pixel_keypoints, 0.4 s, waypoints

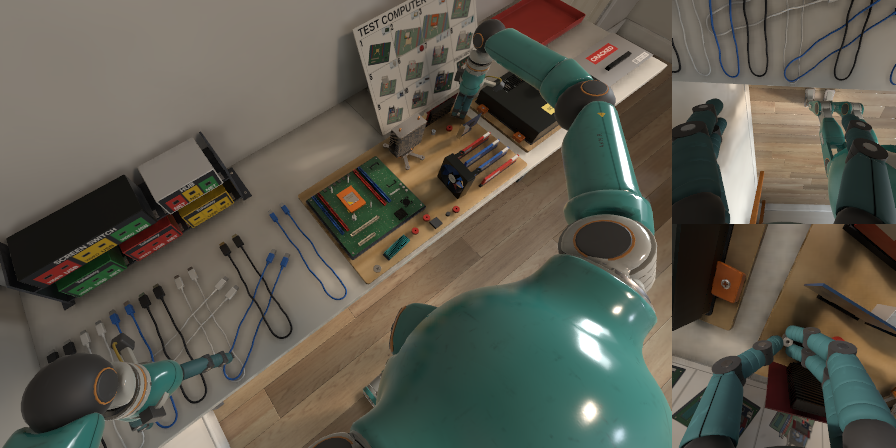R 377 -343 994, 3 47 88, -41 81 -42, 2, tips 0 -9 145, 12 10 147, -12 9 146. L -244 265 529, 5 43 90, 81 -54 21, 126, tips 0 75 145, 12 -74 147, -12 -74 147. Base. Camera 795, -5 -43 -90

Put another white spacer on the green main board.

R649221366633284379632288383t500501500i500499499m500500500 L306744500 B500500500
